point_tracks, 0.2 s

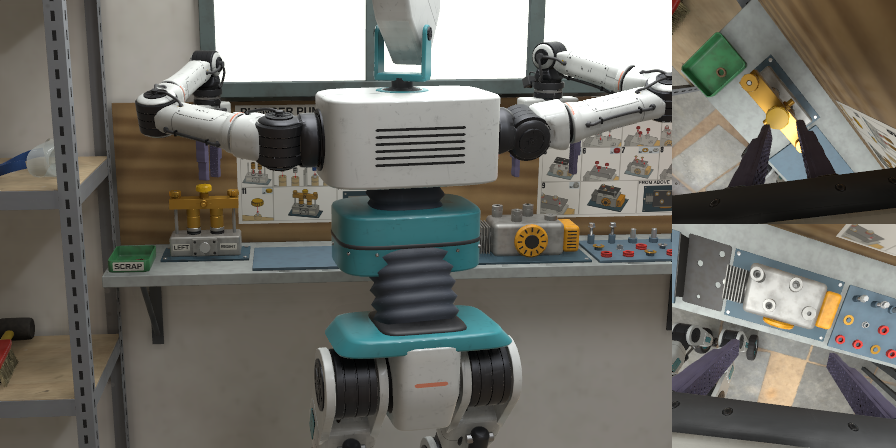R 478 -124 2150, 1 97 24, 98 -5 18, 128. L -301 -120 2234, 0 97 24, 46 -21 86, 36. Base. Camera 631, -1 -97 -25
0: (545.9, 116.8, 2.121)
1: (512.8, 170.3, 2.137)
2: (573.6, 167.6, 2.163)
10: (207.1, 122.4, 2.205)
11: (215.5, 170.6, 2.258)
12: (201.9, 174.6, 2.210)
base: (0.000, 0.000, 0.000)

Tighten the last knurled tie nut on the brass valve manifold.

10: (216.5, 122.3, 2.205)
11: (223.5, 170.2, 2.261)
12: (213.2, 174.6, 2.209)
